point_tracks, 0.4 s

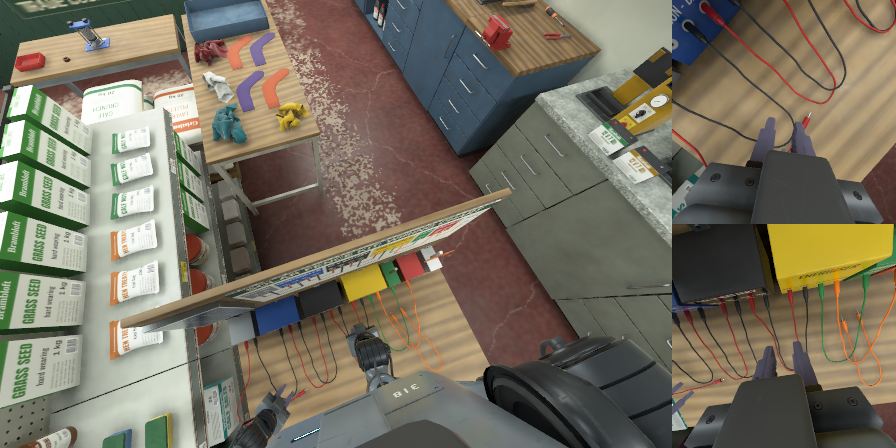R 77 366 762, -6 19 98, 94 -31 12, 26. L -178 602 798, 24 7 97, 78 58 -23, 26. Base. Camera 1060, 0 -36 -93
0: (364.2, 342.2, 0.644)
1: (351.2, 333.1, 0.759)
2: (363.8, 328.1, 0.765)
10: (267.2, 417.9, 0.682)
11: (289.8, 396.7, 0.793)
12: (280.5, 387.0, 0.804)
base: (0.000, 0.000, 0.000)

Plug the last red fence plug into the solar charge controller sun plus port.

0: (364.2, 342.2, 0.644)
1: (351.2, 333.2, 0.759)
2: (363.8, 328.1, 0.765)
10: (277.1, 424.6, 0.684)
11: (298.7, 406.1, 0.792)
12: (291.3, 394.0, 0.805)
